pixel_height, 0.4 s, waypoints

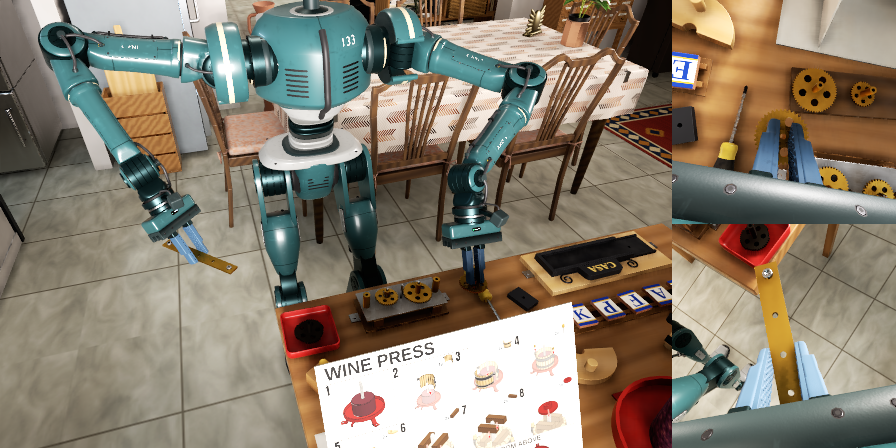R -312 669 759, 45 86 -24, -48 1 -88, 24. L 284 687 697, 11 86 -49, -97 -1 -23, 11. Base. Camera 816, -1 61 79, 100 1 0

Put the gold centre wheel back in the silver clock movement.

R196253148500500500477 L403267127501532500489 B500500500
